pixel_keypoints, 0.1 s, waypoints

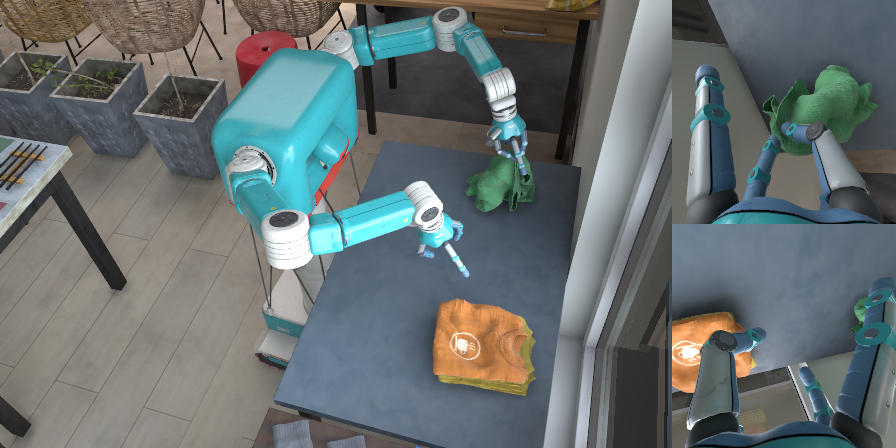R 251 50 1483, 35 44 83, 82 -57 -4, 56, tips 0 -34 123, 96 0 108, 0 35 123, -96 0 108. L 470 -177 1659, 35 76 55, -94 30 18, 0, tips 0 5 121, 85 0 118, 0 -7 125, -80 0 120. Base. Camera 1369, -12 -66 -74

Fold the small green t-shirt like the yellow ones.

R578490507583533507604504506t500500500i500500500m500500500r500500500 L655316482666379478673374477t500473476i501500500m500543452r501500501 B500500500
